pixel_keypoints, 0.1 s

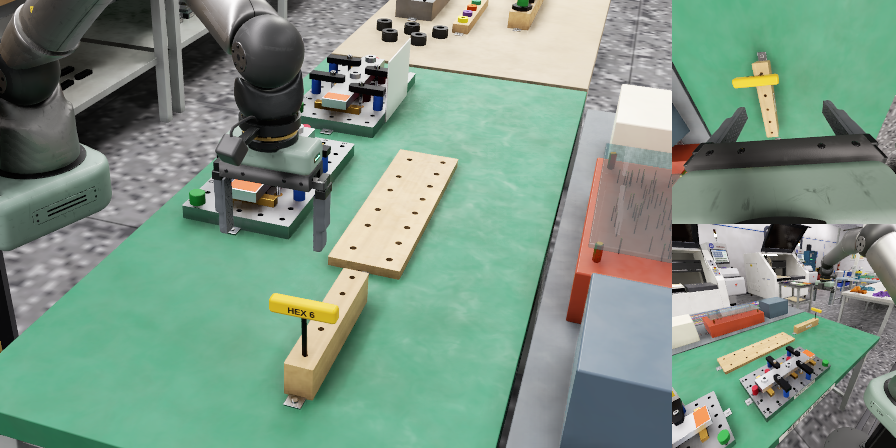R -76 7 1035, -2 86 51, -95 -18 27, 110. Base. Camera 1547, 3 -87 -50

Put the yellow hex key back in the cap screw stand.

R429364503481514503382485503 B500500500
